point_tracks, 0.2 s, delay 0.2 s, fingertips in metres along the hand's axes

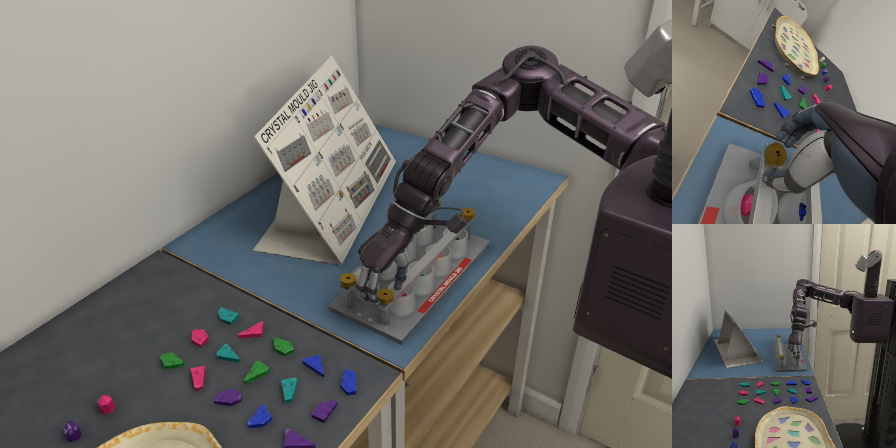R 82 110 1026, 6 82 57, -82 37 -43, 37, tips 12 15 104, 20 64 105, 5 64 105, -8 34 55, -18 33 50. Base. Camera 759, -6 -82 -57
0: (383.5, 230.9, 0.957)
1: (398.3, 283.0, 1.038)
2: (371.2, 297.2, 1.013)
3 thumb: (0.012, 0.015, 0.104)
4 index: (0.020, 0.064, 0.105)
5 middle: (0.005, 0.064, 0.105)
6 ring: (-0.008, 0.034, 0.055)
7 little: (-0.018, 0.033, 0.050)
base: (0.000, 0.000, 0.000)

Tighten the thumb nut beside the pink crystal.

0: (383.5, 234.2, 0.960)
1: (393.9, 283.4, 1.047)
2: (375.2, 302.7, 1.010)
3 thumb: (0.012, 0.014, 0.104)
5 middle: (0.005, 0.065, 0.105)
7 little: (-0.018, 0.033, 0.049)
